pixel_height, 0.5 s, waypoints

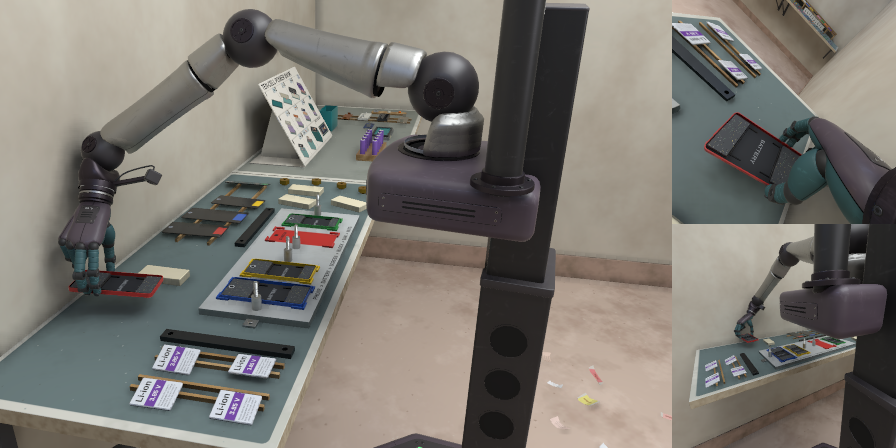R -425 508 943, 0 100 0, -5 0 -100, 66, tips 15 4 124, 24 85 126, 7 85 125, -10 43 56, -22 42 51. Base. Camera 573, 0 39 92, 100 -1 0

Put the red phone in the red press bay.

R167231115500505499485t501520499i499491500m500490499r500500500l500500500 B500500500
